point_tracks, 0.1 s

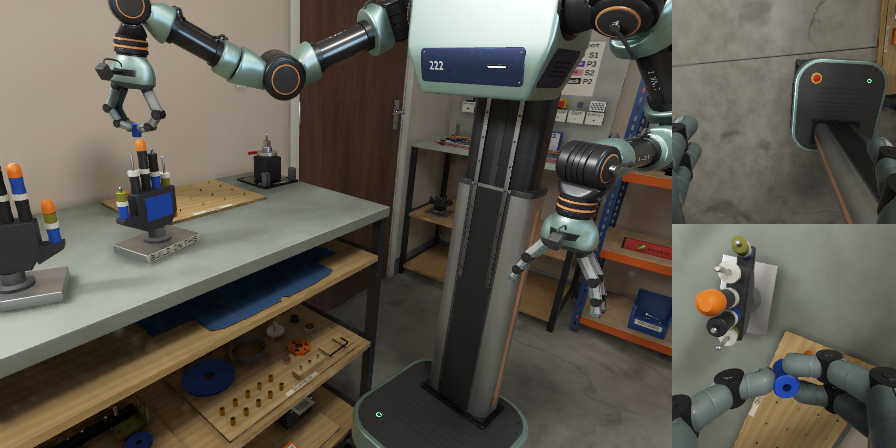R -413 -191 840, -13 92 37, -97 -20 16, 7, tips 0 -14 130, 12 7 130, -12 13 132. L 401 121 748, -4 93 36, -66 -29 69, 126, tips 0 75 145, 12 -74 147, -12 -74 147. Base. Camera 1226, 4 -93 -36
0: (131.6, 69.0, 0.796)
1: (140.7, 131.7, 0.838)
2: (129.1, 129.6, 0.842)
3: (0.000, -0.014, 0.130)
4: (0.012, 0.007, 0.130)
5: (-0.012, 0.013, 0.132)
10: (569.3, 228.1, 0.705)
11: (515.0, 273.7, 0.799)
12: (597.4, 305.9, 0.698)
13: (0.000, 0.075, 0.145)
14: (0.012, -0.074, 0.147)
15: (-0.012, -0.074, 0.147)
base: (0.000, 0.000, 0.000)

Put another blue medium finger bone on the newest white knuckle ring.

0: (123.3, 60.8, 0.746)
1: (131.5, 127.5, 0.790)
2: (122.1, 125.8, 0.792)
3: (0.000, -0.007, 0.125)
4: (0.012, 0.005, 0.129)
5: (-0.012, 0.004, 0.126)
10: (569.3, 228.0, 0.705)
11: (514.9, 273.6, 0.799)
12: (597.3, 305.9, 0.698)
